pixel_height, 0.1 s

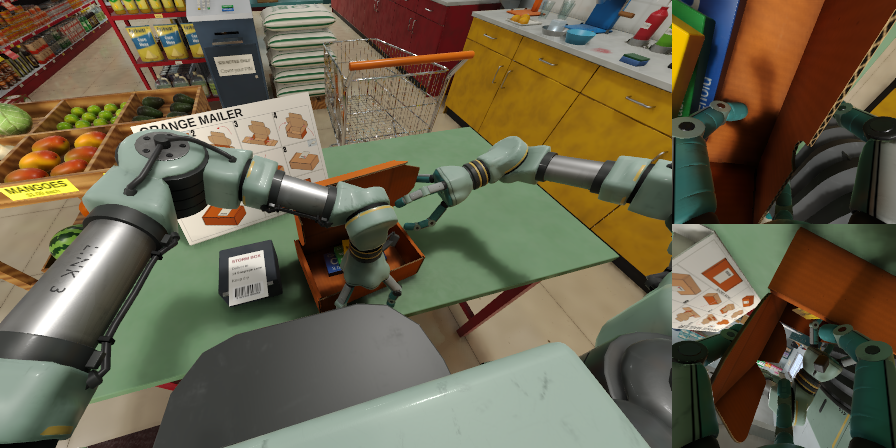R 150 412 395, -90 41 -17, 19 0 -98, 89, tips 0 -54 146, 46 26 147, -45 26 146. L 59 527 229, 4 99 -14, 96 -8 -27, 98, tips 0 60 146, 45 -27 143, -51 -30 146. Base. Camera 549, 0 77 64, 100 0 0

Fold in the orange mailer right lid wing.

R400205137500499500495t500507500i500500500m501500500 L360295009497500500530t500499500i542475490m500500500 B500500500
